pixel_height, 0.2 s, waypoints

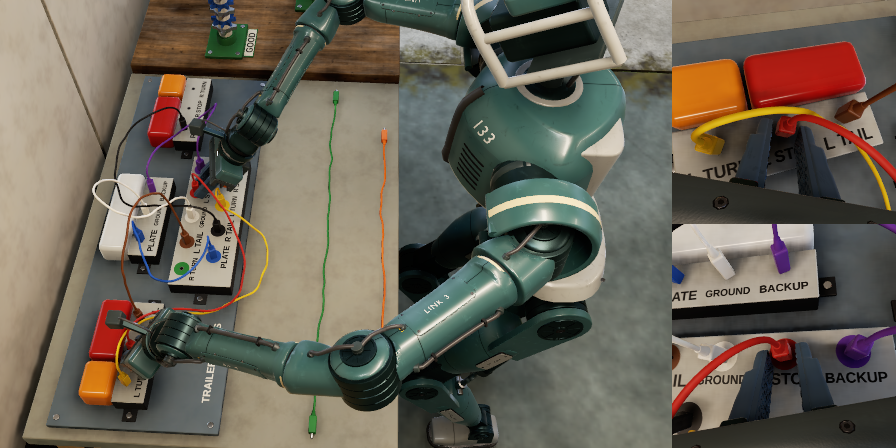R -267 1150 878, -61 79 -7, -12 0 99, 22. L -341 1148 525, -54 79 28, 47 1 89, 22. Base. Camera 1214, 0 83 57, 100 0 0

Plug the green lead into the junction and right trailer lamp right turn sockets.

R203183073 L137347073
